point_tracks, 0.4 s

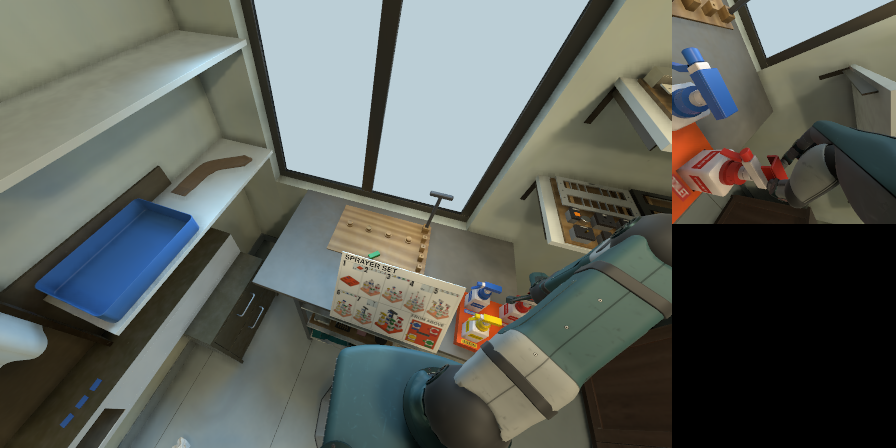R 667 239 825, 46 68 57, 38 -73 57, 7, tips 15 31 124, 15 61 125, 7 45 63. Base. Camera 1028, 0 -61 -79
0: (537.2, 274.8, 0.756)
1: (537.5, 299.1, 0.817)
2: (536.8, 291.7, 0.832)
3: (0.015, 0.031, 0.124)
4: (0.015, 0.061, 0.125)
5: (0.007, 0.045, 0.063)
base: (0.000, 0.000, 0.000)

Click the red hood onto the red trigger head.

0: (536.3, 276.3, 0.760)
1: (537.3, 299.3, 0.822)
2: (536.9, 293.9, 0.833)
3: (0.017, 0.048, 0.118)
4: (0.018, 0.044, 0.119)
